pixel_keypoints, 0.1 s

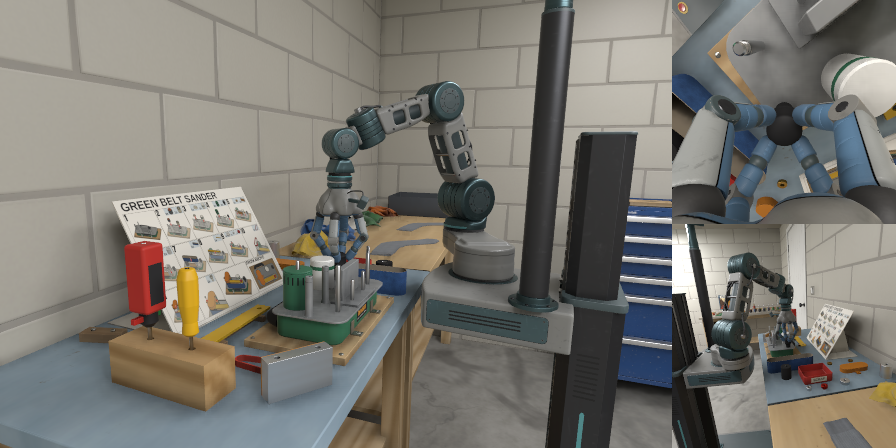R 7 71 1058, -1 99 17, -98 -5 22, 31, tips 0 -25 156, 26 0 156, 0 25 157, -25 0 157. Base. Camera 370, 1 -99 -17

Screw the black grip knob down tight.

R502468500507543493496540505t500523487i466500480m500463477r534500479 B500500500
